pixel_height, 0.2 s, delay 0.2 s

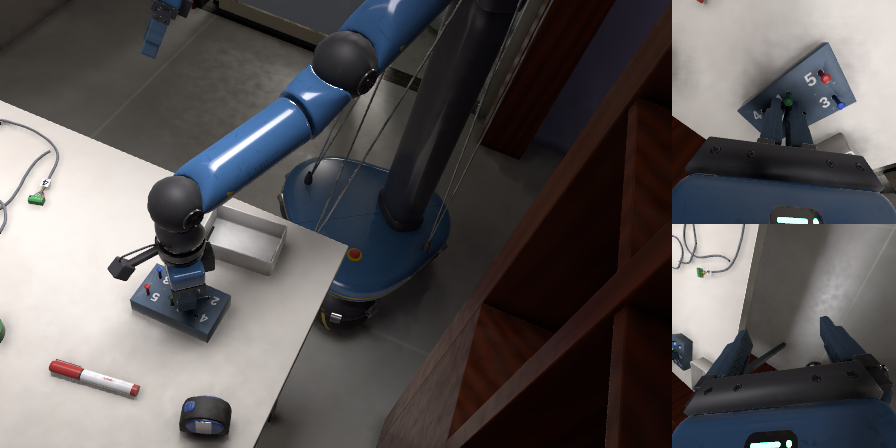R -253 757 1017, -32 87 -39, -17 35 92, 94. L -102 839 480, 3 100 -6, -36 7 93, 12. Camera 884, 13 78 62, 99 -17 0

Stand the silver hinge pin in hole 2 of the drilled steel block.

R150042127 L184297045500500500497
